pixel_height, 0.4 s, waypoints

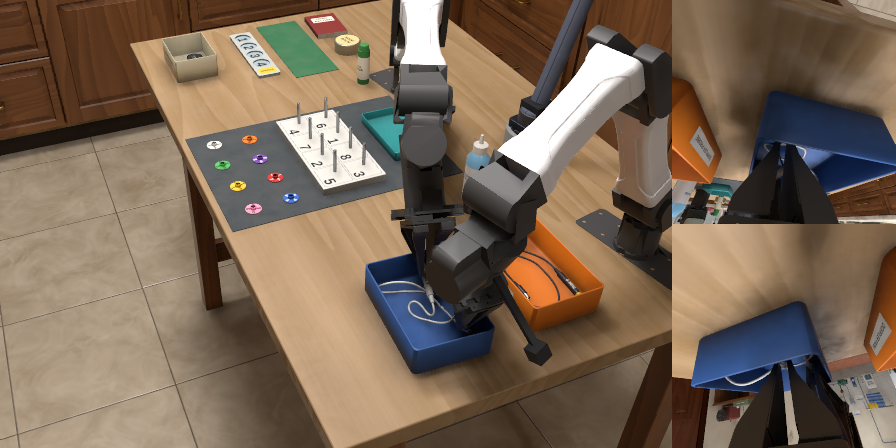R 133 765 844, 10 78 -62, 99 -2 13, 9. L 180 779 749, -19 89 41, -91 -1 -41, 8. Camera 809, 0 63 78, 100 -1 0

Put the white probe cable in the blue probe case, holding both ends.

R425280026500502499491 L465323028500502500492
